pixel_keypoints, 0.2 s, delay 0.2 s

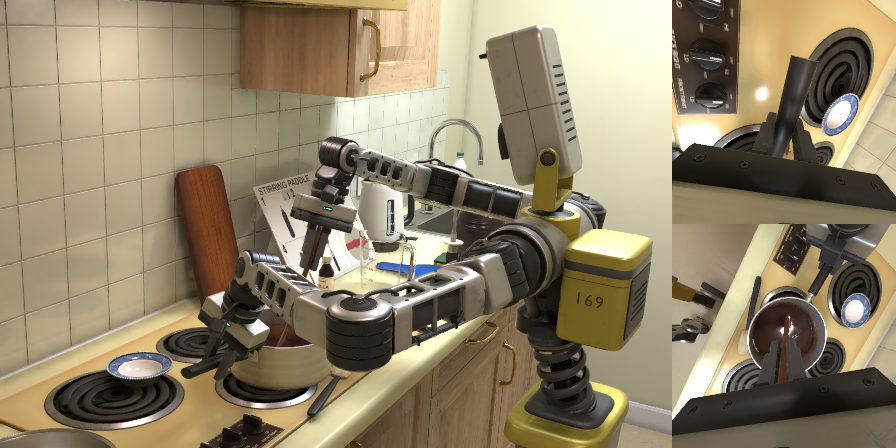R -49 72 1464, -27 96 3, -93 -25 -27, 9. L -209 244 1350, -40 82 41, -75 -55 36, 23. Base. Camera 673, 4 -97 -25

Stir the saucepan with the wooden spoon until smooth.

R502458505494553506484551508 L403630500370702500386721501 B500500500
